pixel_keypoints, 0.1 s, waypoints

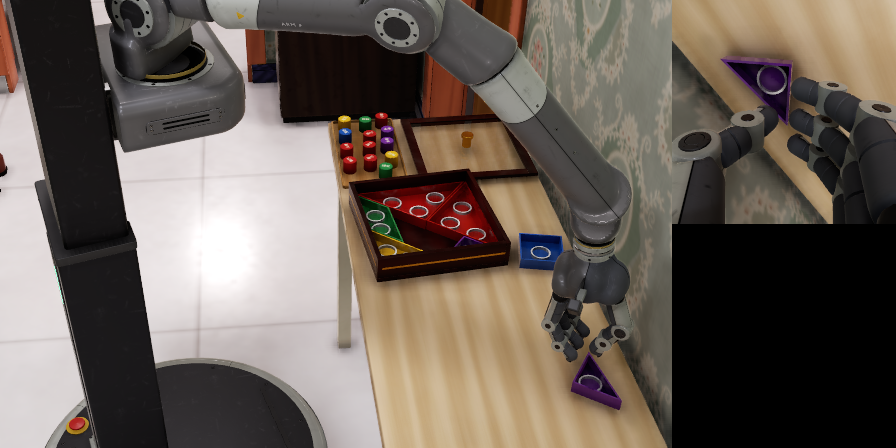R 400 185 1502, 9 82 56, -86 -22 47, 9, tips 0 -18 176, 30 15 178, 0 15 178, -30 15 178. Base. Camera 1814, 0 -80 -60

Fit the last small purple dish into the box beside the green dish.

R749601511753691511738685509t500500500i500500500m500500500r500498500 B501500500
